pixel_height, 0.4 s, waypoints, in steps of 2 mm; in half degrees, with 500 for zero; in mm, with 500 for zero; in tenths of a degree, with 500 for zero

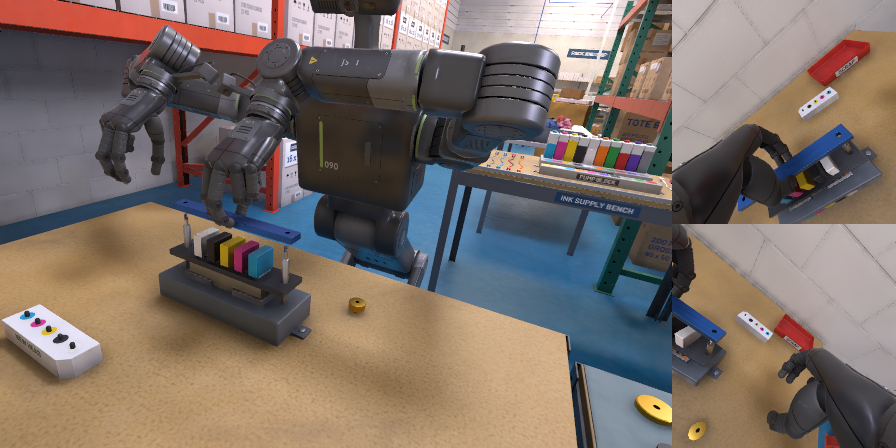R -327 193 642, 0 100 0, -46 0 -89, 48, tips 15 15 124, 24 78 125, 6 78 125, -10 40 66, -22 39 60. L -131 205 508, 0 100 0, 46 0 89, 19, tips 16 -31 123, 23 -65 125, 6 -65 125, -10 -42 56, -22 -41 51. Base. Camera 1161, 3 38 93, 100 -9 0

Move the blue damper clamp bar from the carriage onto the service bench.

R189192481500500500499t500500500i500499500m500500500r500500500l500501499 L326234481500500501485t502482494i499509498m499509496r500501501l501501501 B500500500
